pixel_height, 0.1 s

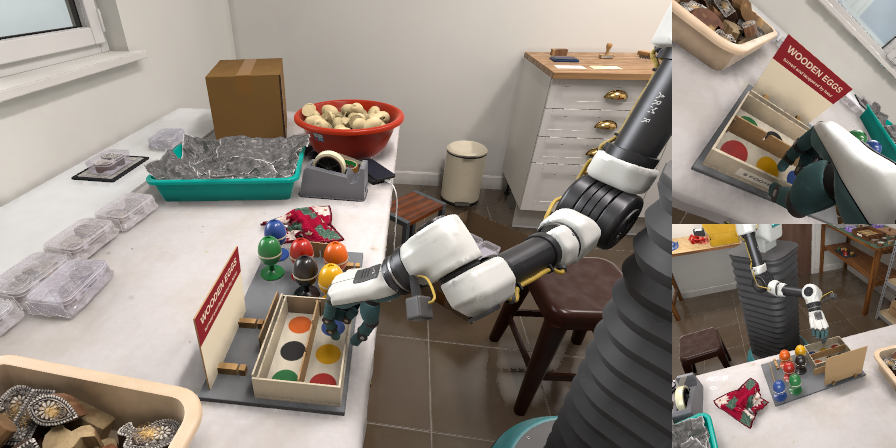R 7 484 456, -13 99 2, -96 -14 25, 7, tips 15 31 124, 16 62 126, 6 43 74, -10 40 66, -21 39 60. Base. Camera 546, -1 52 85, 100 2 0

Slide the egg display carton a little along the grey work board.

R345339053500499501499t500499500i500501500m500500500r500500500l500500500 B500500500
